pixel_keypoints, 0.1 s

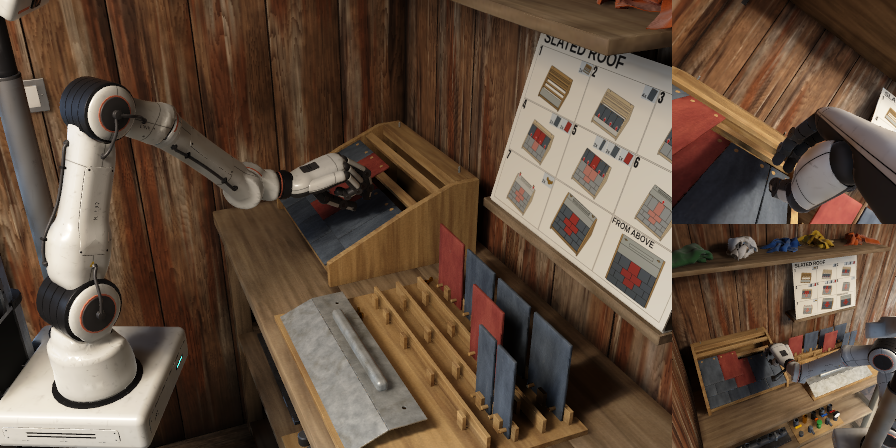R 49 -62 1737, 64 50 57, 67 -73 -11, 18, tips 22 47 176, 34 86 178, 9 86 178, -14 57 94, -31 55 84. Base. Camera 928, -4 -89 -46

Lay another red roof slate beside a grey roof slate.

R500420472524475473536458473t500500500i500500500m500500500r500500500l500500500 B500500500
